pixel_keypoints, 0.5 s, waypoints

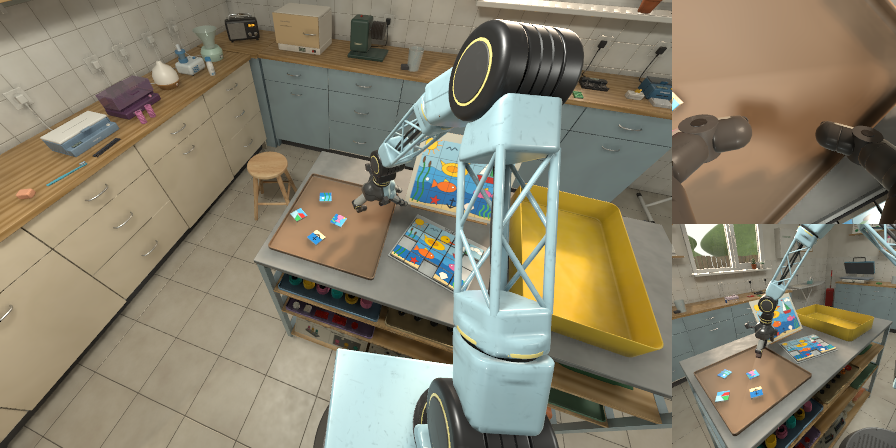R 143 -69 1069, -4 43 90, 95 -27 17, 49, tips 0 -37 159, 30 125 157, 0 35 161, -30 122 159. Base. Camera 844, 0 -63 -78

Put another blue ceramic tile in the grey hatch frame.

R489424564481451565501449552t500500499i500499500m500500500r500503497 B500500500
